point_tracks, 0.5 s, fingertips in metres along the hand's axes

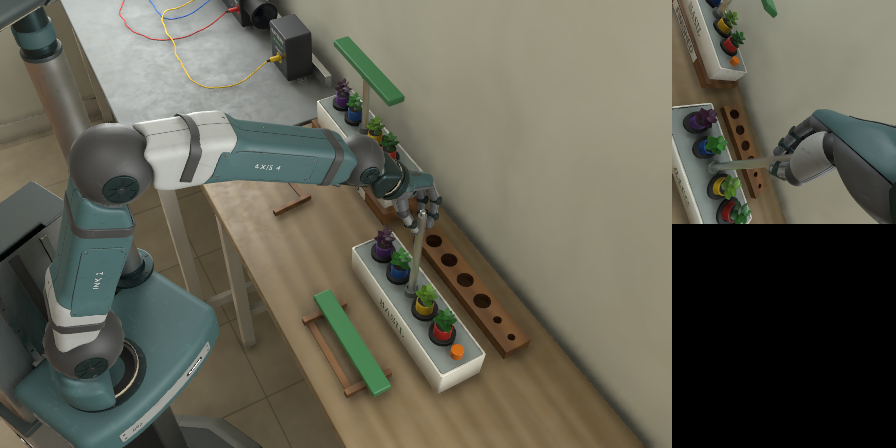R 148 -1 1153, 24 78 57, 66 -57 50, 9, tips 16 34 124, 21 58 125, 4 58 125. Base. Camera 1154, 0 -65 -76
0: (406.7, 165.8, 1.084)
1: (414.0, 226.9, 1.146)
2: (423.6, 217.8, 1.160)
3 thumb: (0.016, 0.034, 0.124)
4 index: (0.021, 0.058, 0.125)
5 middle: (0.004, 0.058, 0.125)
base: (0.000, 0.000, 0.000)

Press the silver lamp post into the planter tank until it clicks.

0: (405.9, 185.7, 1.116)
1: (414.0, 242.4, 1.181)
2: (420.7, 236.1, 1.190)
3 thumb: (0.016, 0.043, 0.122)
4 index: (0.020, 0.051, 0.123)
5 middle: (0.004, 0.055, 0.123)
